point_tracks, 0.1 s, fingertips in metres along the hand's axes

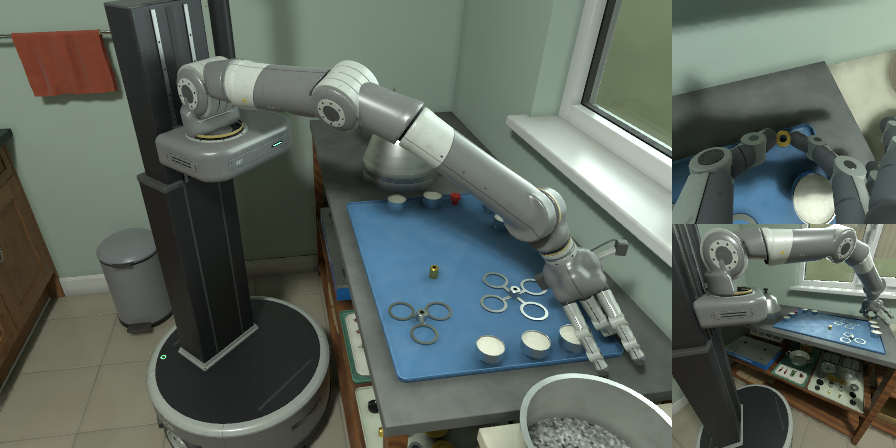R 518 182 954, 62 72 31, -20 53 -82, 14, tips 0 -21 175, 30 116 164, 0 17 177, -30 116 164. Base. Camera 1508, -2 -84 -54
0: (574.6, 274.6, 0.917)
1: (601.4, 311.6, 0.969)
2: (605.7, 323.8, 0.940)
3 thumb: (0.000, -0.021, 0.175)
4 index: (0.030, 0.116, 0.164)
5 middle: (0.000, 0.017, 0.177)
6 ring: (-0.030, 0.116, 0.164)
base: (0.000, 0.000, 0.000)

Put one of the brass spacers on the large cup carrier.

0: (566.5, 252.5, 0.925)
1: (593.6, 291.5, 0.974)
2: (596.5, 298.2, 0.957)
3 thumb: (0.000, -0.010, 0.171)
4 index: (0.030, 0.108, 0.169)
5 middle: (0.000, 0.002, 0.172)
6 ring: (-0.030, 0.108, 0.169)
